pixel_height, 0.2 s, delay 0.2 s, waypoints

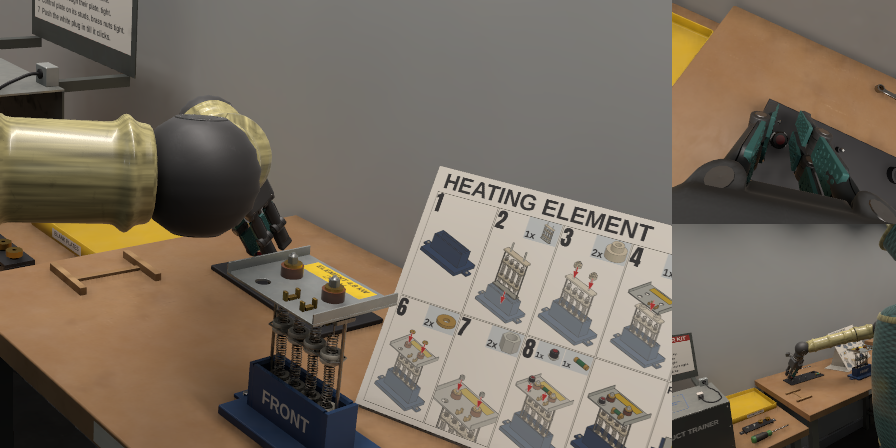R -49 598 1556, 37 83 41, 73 1 -68, 26. Camera 646, 3 34 94, 100 -9 0

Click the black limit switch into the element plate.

R265239049500501500485
